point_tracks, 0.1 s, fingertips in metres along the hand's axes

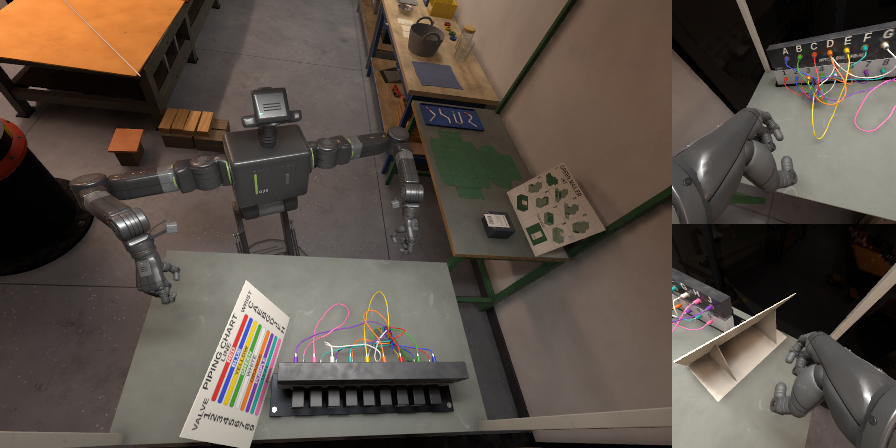R -455 184 883, 20 51 84, 12 84 -53, 20, tips 17 22 106, 17 71 107, 7 43 74, -10 40 66, -22 39 60. L 239 93 1210, -45 65 62, -52 -75 42, 15, tips 17 -26 107, 18 -68 108, 7 -43 74, -10 -40 66, -22 -39 60. Base. Camera 2057, 15 -56 -81
0: (146.7, 271.2, 0.783)
1: (177.6, 280.5, 0.894)
2: (175.4, 293.6, 0.873)
3 thumb: (0.017, 0.022, 0.106)
4 index: (0.017, 0.071, 0.107)
5 middle: (0.007, 0.043, 0.074)
6 ring: (-0.010, 0.040, 0.066)
7 little: (-0.022, 0.039, 0.060)
10: (414.3, 226.9, 1.136)
11: (393.2, 243.1, 1.217)
12: (398.5, 250.0, 1.203)
13 thumb: (0.017, -0.026, 0.107)
14 index: (0.018, -0.068, 0.108)
15 middle: (0.007, -0.043, 0.074)
16 ring: (-0.010, -0.040, 0.066)
17 little: (-0.022, -0.039, 0.060)
base: (0.000, 0.000, 0.000)

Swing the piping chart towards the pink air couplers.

0: (150.2, 275.8, 0.773)
1: (180.9, 284.9, 0.884)
2: (176.3, 299.0, 0.862)
3 thumb: (0.016, 0.021, 0.106)
4 index: (0.017, 0.073, 0.108)
5 middle: (0.007, 0.044, 0.073)
6 ring: (-0.010, 0.041, 0.066)
7 little: (-0.021, 0.039, 0.060)
10: (414.4, 227.1, 1.136)
11: (393.3, 243.2, 1.217)
12: (398.5, 250.1, 1.202)
17 little: (-0.021, -0.039, 0.060)
base: (0.000, 0.000, 0.001)
